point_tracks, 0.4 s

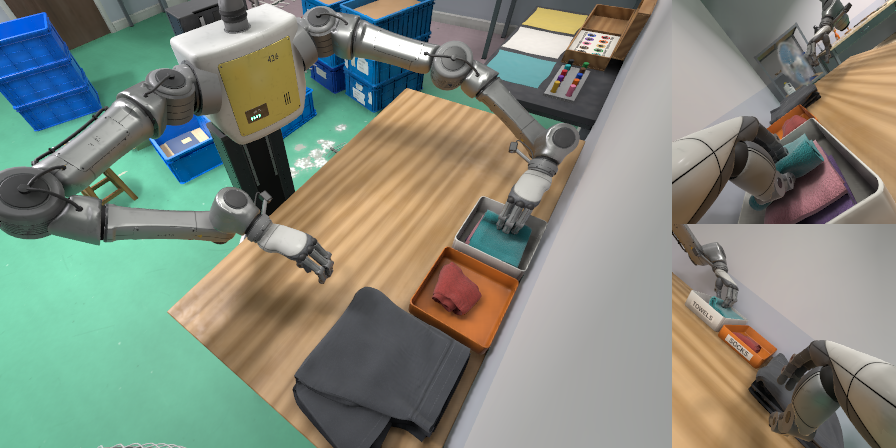R -44 102 790, 41 69 59, 80 3 -60, 40, tips 14 23 134, 25 79 135, 7 79 135, -11 79 132. L 441 0 893, -12 80 59, 58 -42 70, 7, tips 17 -42 132, 24 -65 135, 6 -67 135, -11 -62 132. Base. Camera 1601, -7 -63 -78
0: (290.2, 232.1, 0.720)
1: (306.2, 265.9, 0.808)
2: (326.0, 268.8, 0.772)
3: (0.014, 0.023, 0.134)
4: (0.025, 0.079, 0.135)
5: (0.007, 0.079, 0.135)
6: (-0.011, 0.079, 0.132)
10: (524.5, 183.1, 0.823)
11: (505.3, 220.9, 0.903)
12: (502.8, 225.4, 0.884)
13: (0.017, -0.042, 0.132)
14: (0.024, -0.065, 0.135)
15: (0.006, -0.067, 0.135)
16: (-0.011, -0.062, 0.132)
base: (0.000, 0.000, 0.000)

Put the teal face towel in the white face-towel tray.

0: (290.2, 232.2, 0.719)
1: (306.2, 266.0, 0.808)
2: (325.9, 268.9, 0.772)
10: (524.9, 183.3, 0.824)
11: (505.3, 221.5, 0.902)
12: (503.5, 224.8, 0.888)
13: (0.017, -0.053, 0.128)
14: (0.023, -0.058, 0.133)
15: (0.006, -0.063, 0.134)
